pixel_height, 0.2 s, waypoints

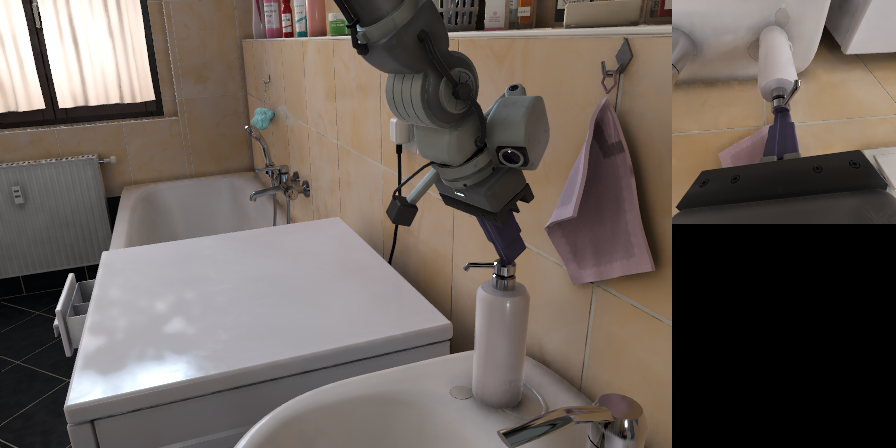R 193 245 585, 46 85 24, -46 0 89, 0. Camera 447, -2 33 94, 100 5 0

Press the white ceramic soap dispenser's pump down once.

R509245204498499504501
